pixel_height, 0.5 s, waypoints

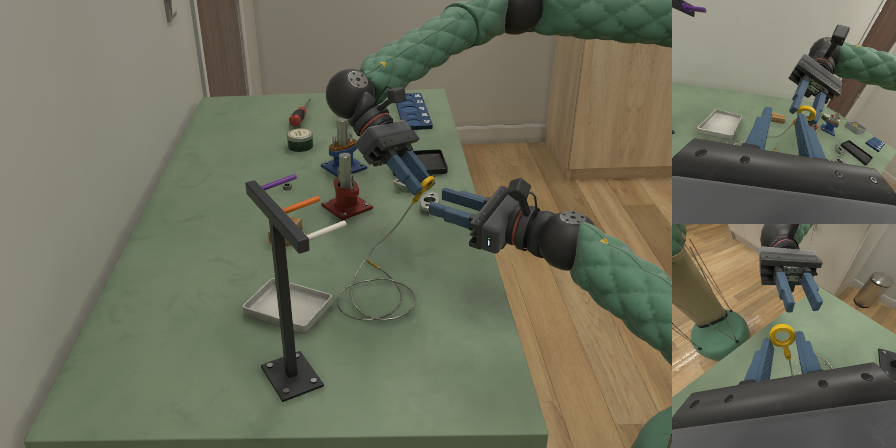R 119 573 1106, 55 58 -60, -61 -22 -76, 31. L 148 571 1033, -82 -4 57, 57 -13 81, 34. Camera 775, -2 50 86, 100 5 0

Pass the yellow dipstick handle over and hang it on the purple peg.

R416172228498513475469 L438197201482521513500
